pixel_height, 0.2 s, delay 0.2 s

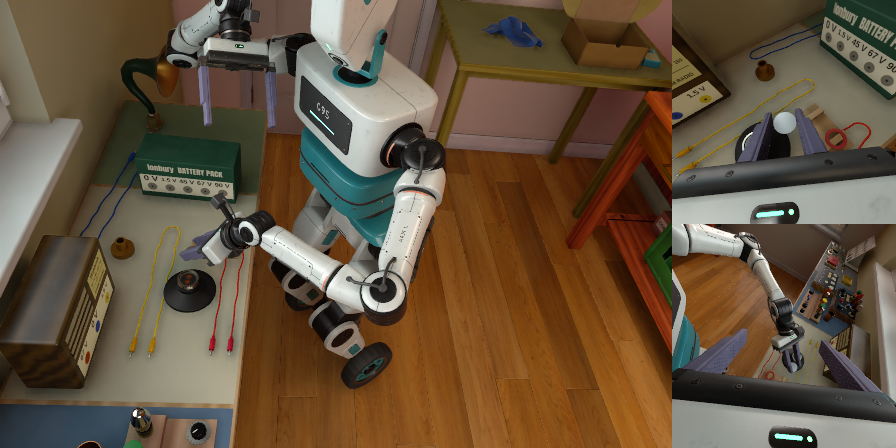R -129 691 915, 14 63 -76, -92 -20 -33, 128. L -239 998 808, -64 70 32, 45 0 89, 40. Base. Camera 1081, 8 73 68, 99 -11 0

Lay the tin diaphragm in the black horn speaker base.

L187264082500468500497 B500500500
